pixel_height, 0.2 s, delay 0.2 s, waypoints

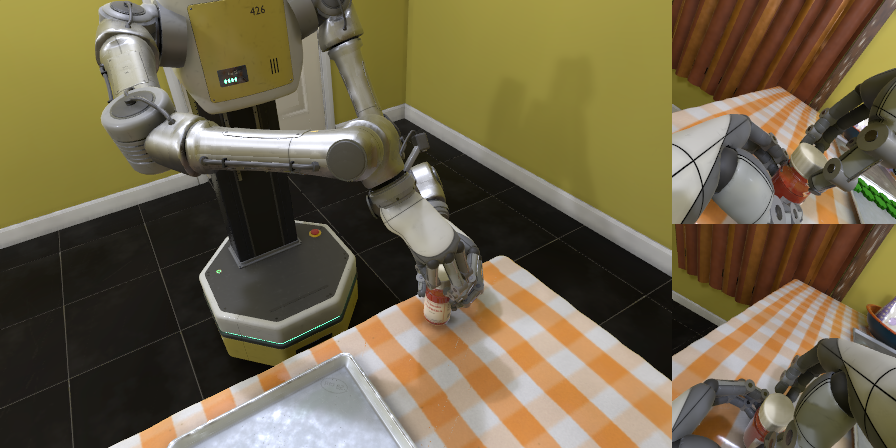R 126 495 484, 15 98 12, 53 2 -85, 42, tips 14 21 134, 26 80 135, 7 80 136, -11 44 71. L 131 546 489, -44 38 -81, -88 1 48, 35, tips 14 -25 134, 25 -76 135, 7 -77 135, -11 -74 131. Camera 598, -4 62 78, 100 7 0

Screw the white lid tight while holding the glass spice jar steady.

R440274106501465497492t500502500i500494500m500494500r500501499 L439295049500500502486t499460484i497524492m500513496r499505499
